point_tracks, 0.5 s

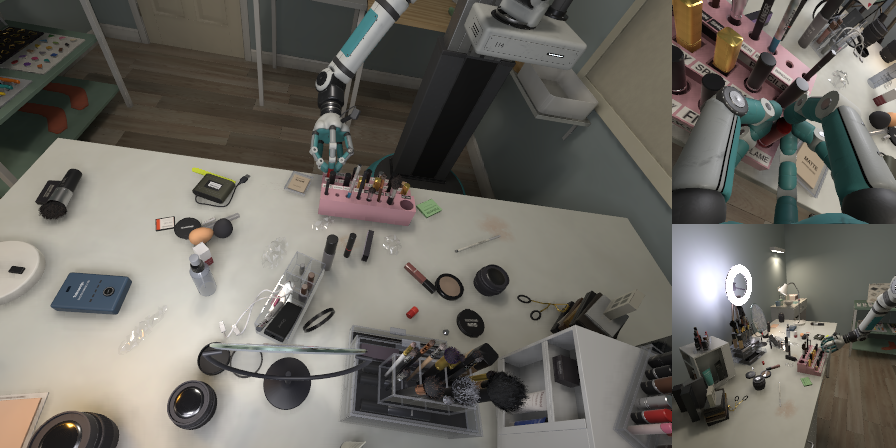R -13 -155 847, 1 98 -18, -98 4 20, 17, tips 0 -17 143, 13 -4 141, 9 12 142, -6 16 143, -16 -10 143. Base. Camera 661, 14 -59 -80
0: (329.9, 125.8, 0.868)
1: (336.6, 165.8, 0.843)
2: (323.6, 166.9, 0.850)
3: (0.000, -0.017, 0.143)
4: (0.013, -0.004, 0.141)
5: (0.009, 0.012, 0.142)
6: (-0.006, 0.016, 0.143)
7: (-0.016, -0.010, 0.143)
base: (0.000, 0.000, 0.000)

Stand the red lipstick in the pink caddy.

0: (329.9, 125.9, 0.869)
1: (340.8, 165.6, 0.841)
2: (319.4, 167.4, 0.853)
3: (0.000, -0.030, 0.147)
4: (0.028, -0.009, 0.146)
5: (0.017, 0.024, 0.147)
6: (-0.015, 0.026, 0.147)
7: (-0.027, -0.011, 0.146)
